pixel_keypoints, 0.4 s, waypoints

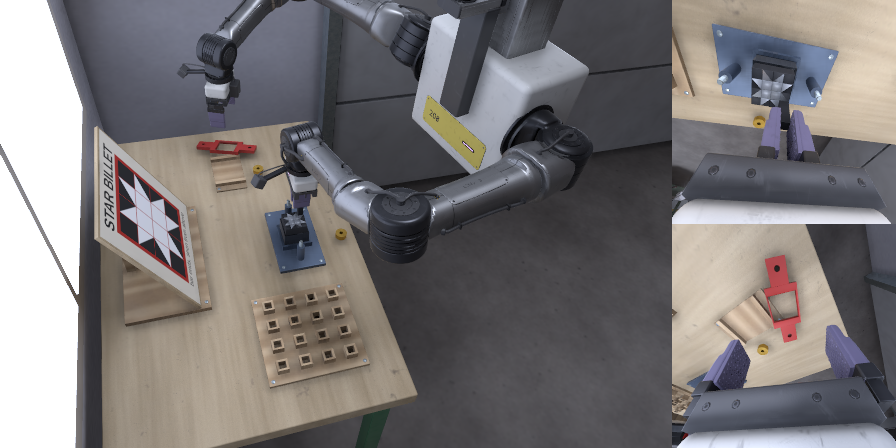R -297 -298 1439, -7 66 75, 11 -74 67, 94. L -83 -58 1270, -7 66 75, -27 -74 62, 12. Camera 1034, 7 -66 -75

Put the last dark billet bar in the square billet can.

R383271500 L465419518462469515464480519
